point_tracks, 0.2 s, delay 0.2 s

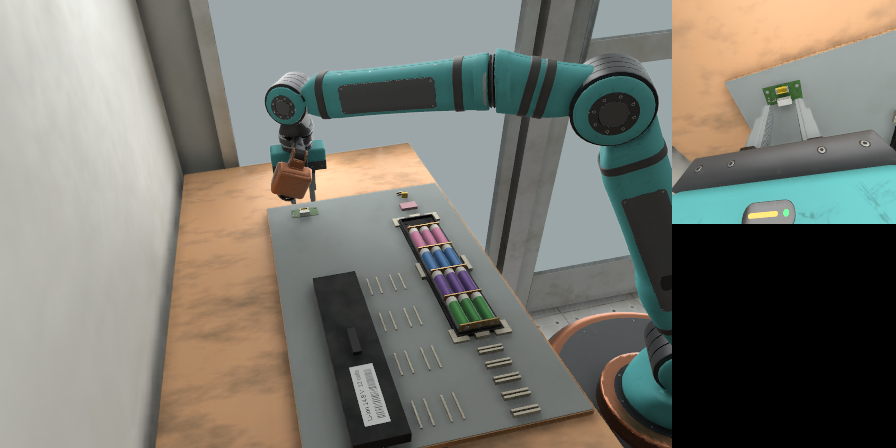R -73 -61 1098, 6 81 58, 99 -13 8, 32. Camera 648, -6 -81 -58
0: (296.1, 145.9, 1.028)
1: (290.0, 196.7, 1.096)
2: (313.4, 193.7, 1.100)

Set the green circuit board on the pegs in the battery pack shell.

0: (297.7, 158.5, 1.045)
1: (291.7, 207.7, 1.113)
2: (314.8, 204.7, 1.117)
